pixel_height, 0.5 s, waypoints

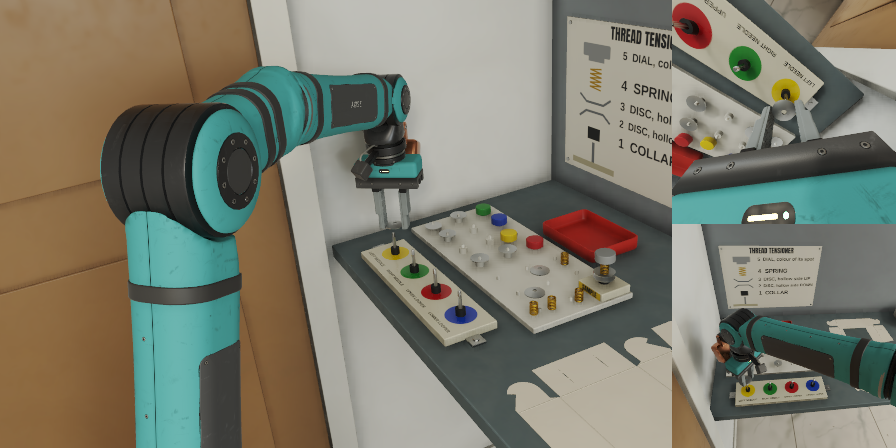R 35 521 1067, 0 100 0, -94 1 34, 30. Camera 600, -6 43 90, 99 14 0

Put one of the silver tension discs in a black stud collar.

R392231057500500500494
